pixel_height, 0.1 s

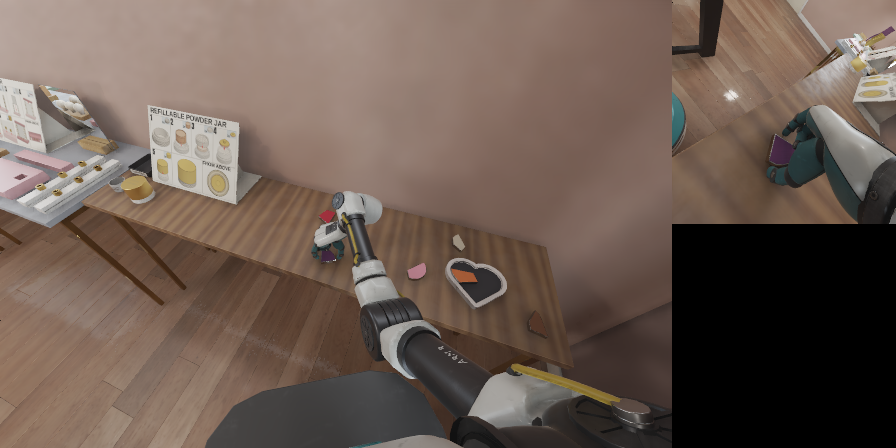R -25 670 462, 0 100 0, -100 0 0, 35, tips 15 12 125, 15 81 126, 7 43 73, -10 40 65, -21 39 59. Base. Camera 691, 0 75 67, 100 0 0

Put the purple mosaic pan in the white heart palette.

R327256018500500500496t500501500i500499500m500500500r500500500l500500500 B500500500
